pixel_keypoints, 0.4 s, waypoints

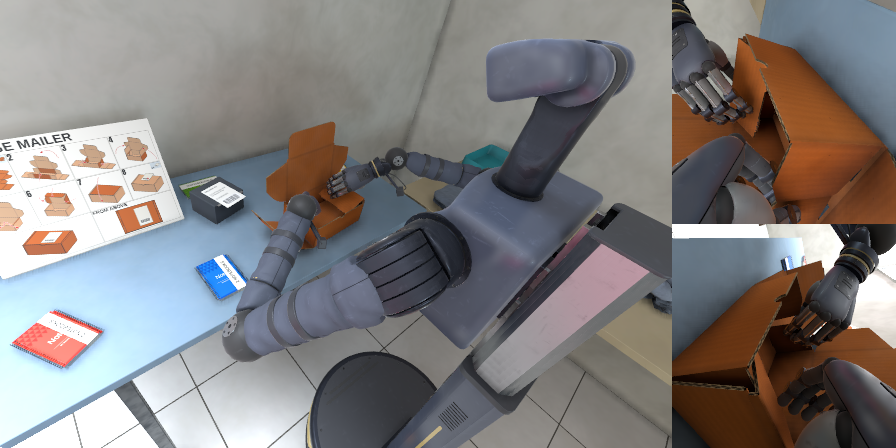R 10 -108 1085, -62 27 74, -66 33 -68, 52, tips 16 12 124, 20 79 125, 4 78 125, -12 79 122, -28 81 109. L -120 -18 987, -58 26 77, -65 43 -63, 0, tips 16 -39 124, 21 -51 125, 5 -52 125, -13 -51 121, -28 -50 109. Base. Camera 703, 15 -74 -65

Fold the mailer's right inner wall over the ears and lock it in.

R530429511508448500498452502t497503500i501501500m500502500r500502500l500501500 L479472506457494506462490506t509467483i497527484m500503499r501503499l500499500 B500500500
